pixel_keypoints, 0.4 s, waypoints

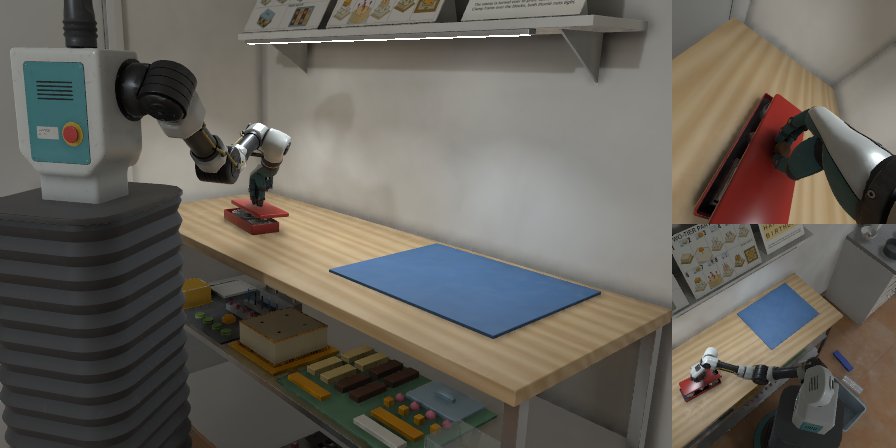R -246 -72 1982, -4 97 24, -46 -24 85, 18, tips 15 30 124, 24 62 125, 5 64 125, -10 43 56, -22 42 51. Base. Camera 500, 1 -97 -25

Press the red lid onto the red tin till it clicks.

R417414503416470506414469499t501518494i498491497m500490496r500500500l501499501 B500500500
